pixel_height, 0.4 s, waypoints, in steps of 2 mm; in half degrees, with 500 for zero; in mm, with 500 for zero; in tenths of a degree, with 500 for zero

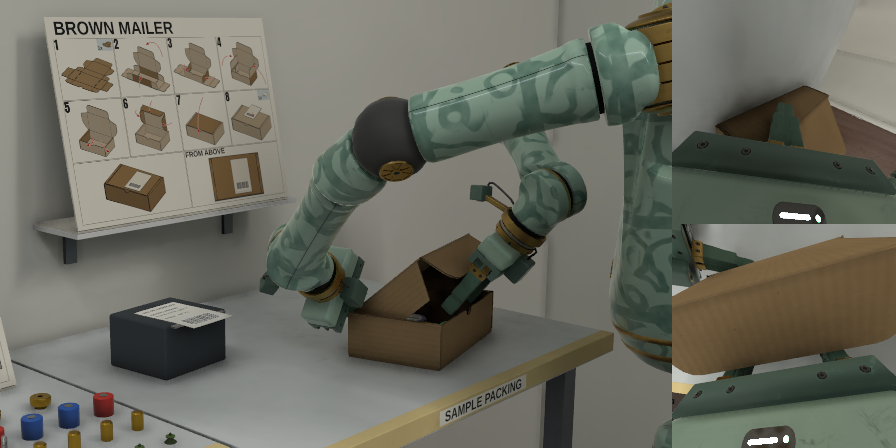R 186 402 1531, -55 79 28, 46 0 89, 71. L 40 433 1555, 43 58 69, 30 -82 49, 0. Base. Camera 1280, 0 19 98, 100 -1 0

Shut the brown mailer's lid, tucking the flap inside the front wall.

R456302435499500500500 L360313423500500500500 B500500500
